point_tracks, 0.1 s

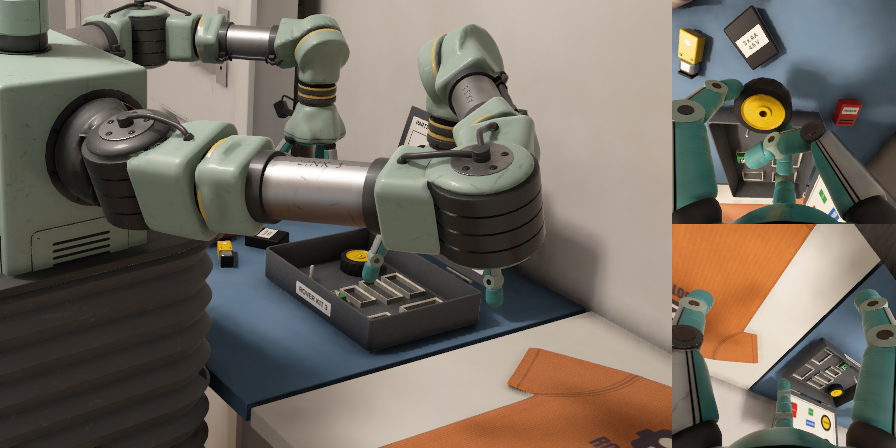R 120 52 1286, -6 93 37, -66 -31 68, 142, tips 0 -82 147, 71 41 147, -71 41 147. L -38 -50 1783, -5 93 37, 36 -33 87, 53, tips 0 -28 102, 48 -25 147, -19 -9 148. Base. Camera 1494, 6 -93 -37
0: (449.8, 169.4, 1.242)
1: (492.6, 293.5, 1.231)
2: (390.3, 245.2, 1.341)
3: (0.000, -0.082, 0.147)
4: (0.071, 0.041, 0.147)
5: (-0.071, 0.041, 0.147)
10: (314.7, 118.9, 1.738)
11: (319.8, 184.5, 1.815)
12: (302.2, 198.5, 1.751)
13: (0.000, -0.028, 0.102)
14: (0.048, -0.025, 0.147)
15: (-0.019, -0.009, 0.148)
base: (0.000, 0.000, 0.000)

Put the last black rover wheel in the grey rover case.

0: (449.7, 169.4, 1.242)
1: (492.7, 293.4, 1.230)
2: (390.4, 245.3, 1.341)
10: (325.9, 135.3, 1.675)
11: (329.0, 204.5, 1.744)
12: (313.6, 216.0, 1.694)
13: (0.000, -0.029, 0.102)
14: (0.034, -0.021, 0.146)
15: (-0.004, -0.011, 0.143)
